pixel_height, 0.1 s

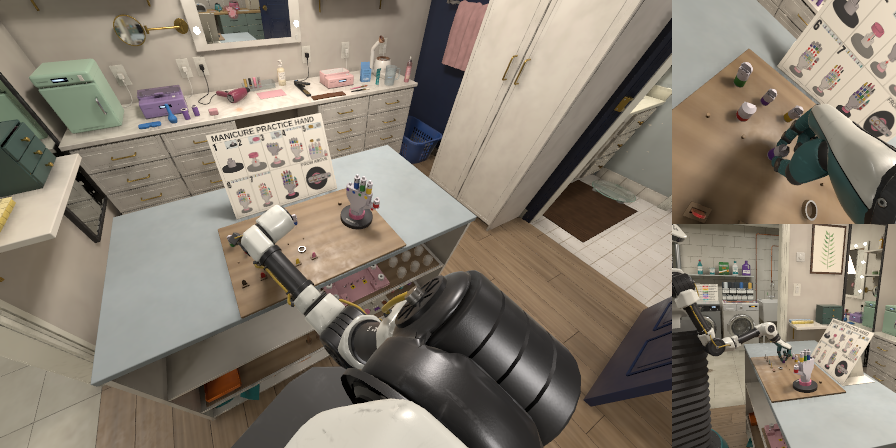R -200 642 507, 0 100 0, -46 0 89, 3, tips 15 33 124, 17 59 125, 6 43 71, -10 40 63, -21 39 57. Base. Head -48 46. Camera 677, 1 73 69, 100 -1 0

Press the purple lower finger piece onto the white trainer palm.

R270242046500500500497t501512496i500487495m500500497r500500497l500501499 B500500500 E501500
